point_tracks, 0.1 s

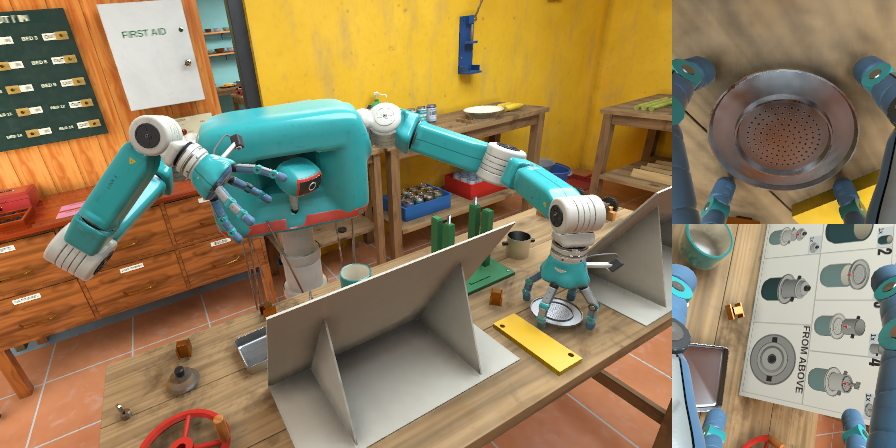R -142 -29 698, 79 59 16, -3 31 -95, 126, tips 0 -73 123, 72 0 123, 0 72 123, -72 0 123. L 452 175 782, 9 90 43, 61 30 -74, 109, tips 0 62 123, 61 0 124, 0 -61 124, -61 0 123. Base. Camera 1358, -11 -90 -43
0: (201.7, 167.0, 0.678)
1: (265.6, 197.4, 0.768)
2: (247.5, 218.9, 0.629)
3: (0.000, -0.073, 0.123)
4: (0.072, 0.000, 0.123)
5: (0.000, 0.072, 0.123)
6: (-0.072, 0.000, 0.123)
10: (565.9, 257.9, 0.730)
11: (590.4, 323.7, 0.734)
12: (525.0, 294.5, 0.829)
13: (0.000, 0.062, 0.123)
14: (0.061, 0.000, 0.124)
15: (0.000, -0.061, 0.124)
16: (-0.061, 0.000, 0.123)
base: (0.000, 0.000, 0.000)

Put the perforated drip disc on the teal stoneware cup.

0: (201.7, 167.0, 0.678)
1: (265.6, 197.5, 0.767)
2: (247.5, 218.9, 0.628)
10: (565.9, 257.9, 0.730)
11: (588.4, 322.7, 0.737)
12: (526.6, 295.2, 0.827)
13: (0.000, 0.055, 0.123)
14: (0.057, 0.000, 0.123)
15: (0.000, -0.057, 0.123)
16: (-0.055, 0.000, 0.123)
